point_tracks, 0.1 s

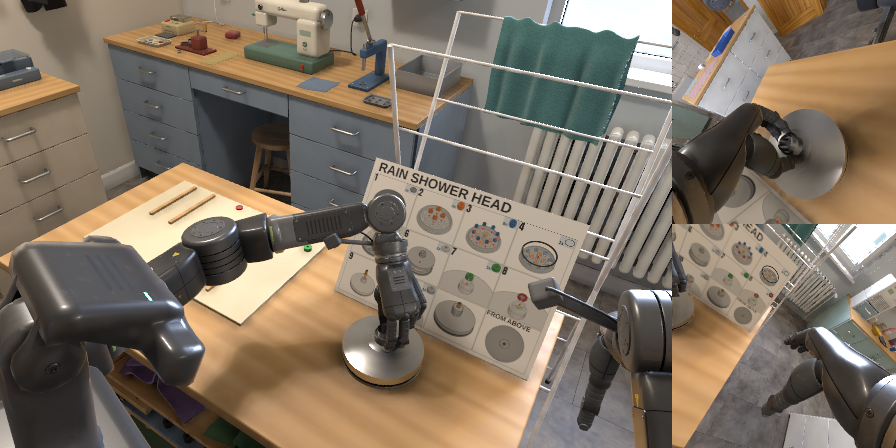R 314 193 596, -4 81 58, 55 -47 69, 96, tips 15 -12 123, 21 106 124, 4 106 125, -13 107 122, -28 104 102. L 97 201 902, -2 81 59, -27 -57 78, 26, tips 15 -24 124, 24 -68 125, 6 -63 124, -10 -41 57, -22 -42 51. Base. Camera 748, 3 -81 -58
0: (632.9, 312.0, 0.526)
1: (585.0, 417.6, 0.556)
2: (602.7, 350.8, 0.636)
3: (0.015, -0.012, 0.123)
4: (0.021, 0.106, 0.124)
5: (0.004, 0.106, 0.125)
6: (-0.013, 0.107, 0.122)
7: (-0.028, 0.104, 0.102)
10: (393.4, 284.8, 0.832)
11: (383.4, 323.6, 0.920)
12: (392.2, 342.4, 0.884)
13: (0.015, -0.024, 0.124)
14: (0.024, -0.068, 0.125)
15: (0.006, -0.063, 0.124)
16: (-0.010, -0.041, 0.057)
17: (-0.022, -0.042, 0.051)
base: (0.000, 0.000, 0.000)

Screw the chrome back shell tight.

0: (632.5, 311.8, 0.527)
1: (584.8, 417.5, 0.556)
2: (602.5, 350.7, 0.637)
10: (393.2, 285.3, 0.832)
11: (384.5, 326.4, 0.916)
12: (389.2, 339.5, 0.891)
13: (0.016, -0.040, 0.120)
14: (0.023, -0.057, 0.123)
15: (0.006, -0.060, 0.123)
17: (-0.021, -0.041, 0.052)
